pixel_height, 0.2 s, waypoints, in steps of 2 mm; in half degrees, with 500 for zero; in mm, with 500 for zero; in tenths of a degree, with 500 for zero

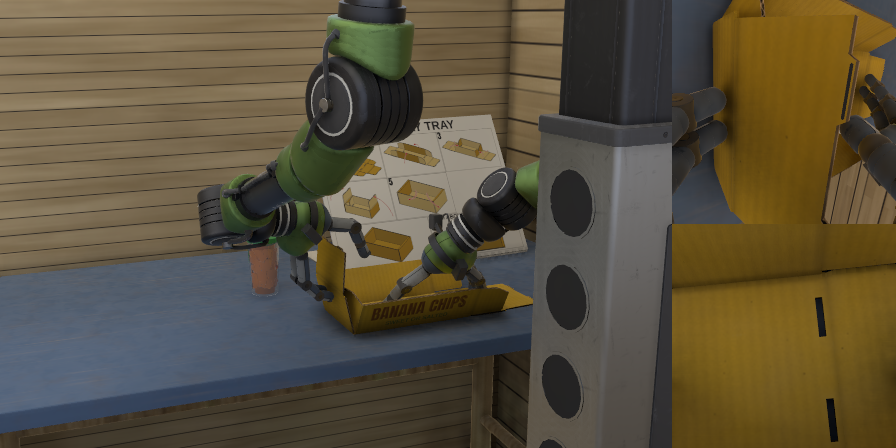R 157 472 1360, -16 84 51, 94 -3 35, 126, tips 0 -89 137, 12 82 142, -12 88 138. L 5 398 1289, 52 74 43, 71 -65 27, 72, tips 0 45 146, 12 -44 147, -12 -44 147. Base. Camera 1263, 0 24 97, 100 1 0

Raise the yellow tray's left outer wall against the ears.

R435309387500499495500t500504503i500499500m500493504 L287266441494500515501t500500500i500500500m500500500 B500500500
